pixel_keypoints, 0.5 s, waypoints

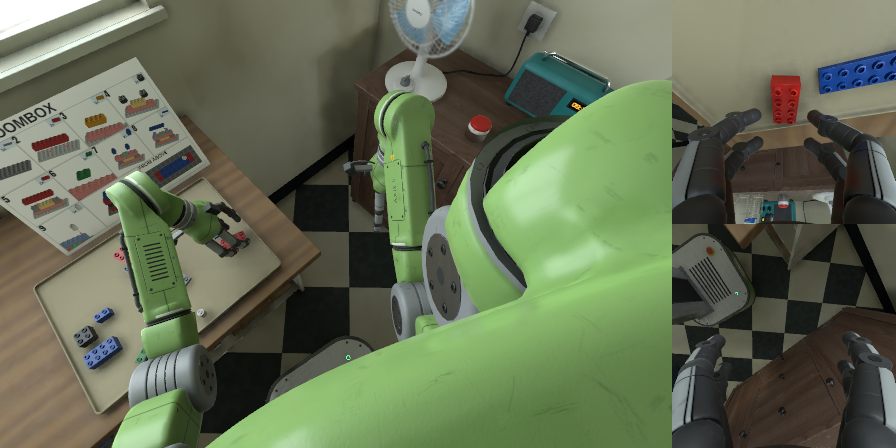R 102 -59 731, -3 44 90, -10 -89 44, 126, tips 18 -74 147, 18 74 147, -18 74 147, -18 -74 147. L -246 23 760, 36 26 89, -46 -79 41, 51, tips 19 33 146, 18 -34 147, -18 -33 147, -18 33 147. Base. Camera 1538, 0 -46 -89

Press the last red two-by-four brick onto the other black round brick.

R552415499548503500537423500 L362495507395499504403529509t500499500i500502500m500501500r500499500 B500500500
